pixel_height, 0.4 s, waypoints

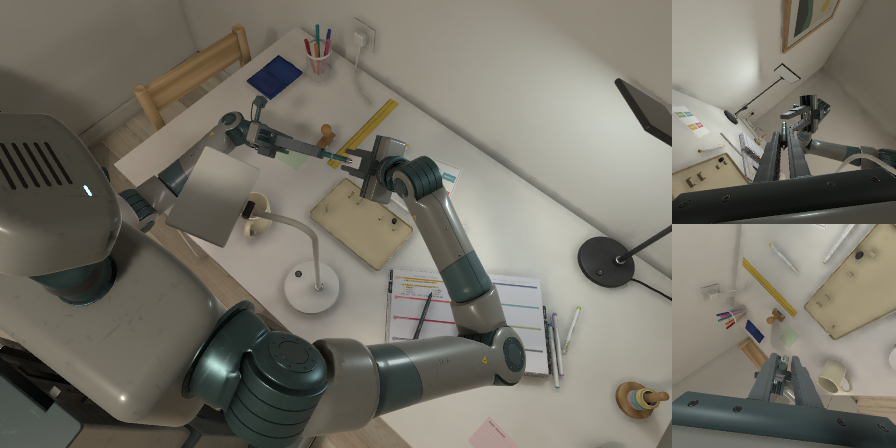R 38 877 577, -44 67 60, -26 54 -80, 27. L -38 908 621, 85 -26 -45, -43 -84 -34, 12. Base. Camera 1120, 1 90 43, 100 -1 0

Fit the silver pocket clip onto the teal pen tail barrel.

R353161250500499499500 L316151212500500500488 B500500500
